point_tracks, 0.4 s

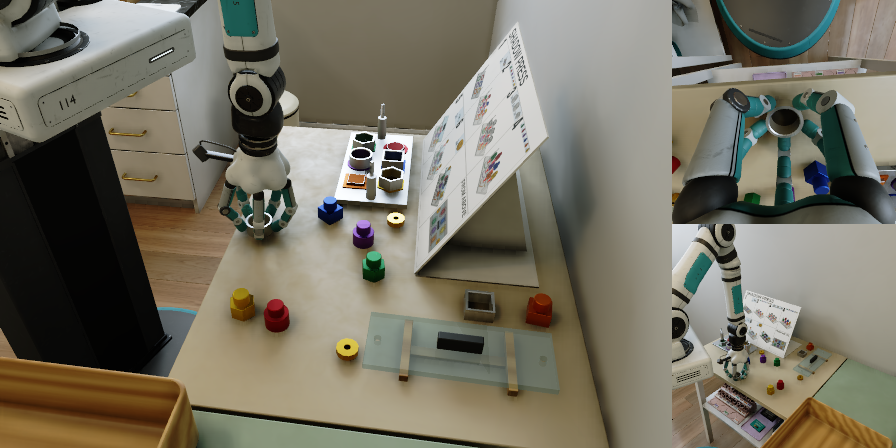R -133 -7 998, -8 76 64, 91 -20 35, 44, tips 0 -30 147, 29 -9 148, 18 24 147, -17 24 148, -28 -9 148. Base. Camera 1418, -1 -78 -62
0: (257.4, 161.4, 0.922)
1: (240.3, 222.9, 0.987)
2: (275.6, 215.5, 1.010)
3: (0.000, -0.030, 0.147)
4: (0.029, -0.009, 0.148)
5: (0.018, 0.024, 0.147)
6: (-0.017, 0.024, 0.148)
7: (-0.028, -0.009, 0.148)
base: (0.000, 0.000, 0.000)

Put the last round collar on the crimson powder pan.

0: (257.4, 160.6, 0.921)
1: (245.2, 221.2, 0.989)
2: (270.8, 215.8, 1.005)
3: (0.000, -0.018, 0.142)
4: (0.012, -0.003, 0.139)
5: (0.008, 0.011, 0.140)
6: (-0.007, 0.009, 0.139)
7: (-0.012, -0.004, 0.139)
